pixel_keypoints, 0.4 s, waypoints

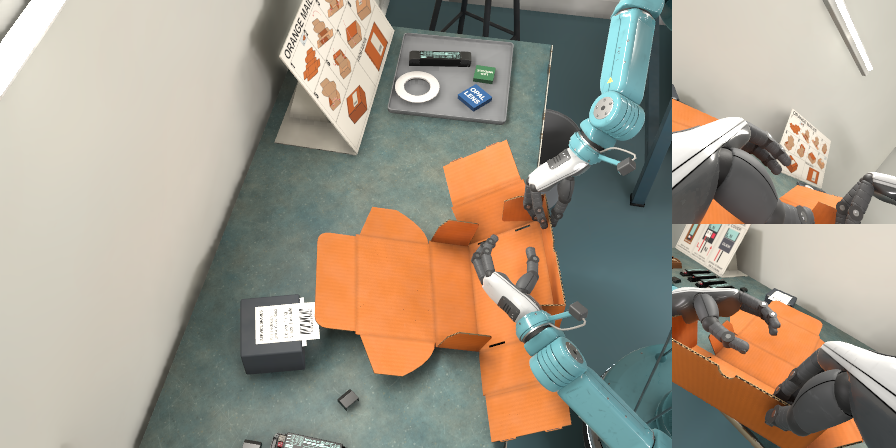R 384 -7 1424, 7 83 55, -100 4 8, 0, tips 15 38 125, 21 52 126, 4 52 126. L 306 43 1371, 26 -74 62, 96 26 -8, 51, tips 15 -14 125, 21 -79 125, 4 -80 125. Base. Camera 2114, -5 -59 -80

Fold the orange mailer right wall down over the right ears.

R714409503t504532483i498481489m501488493 L664617500693544500652526500t500500500i500500500m500501500 B500500500
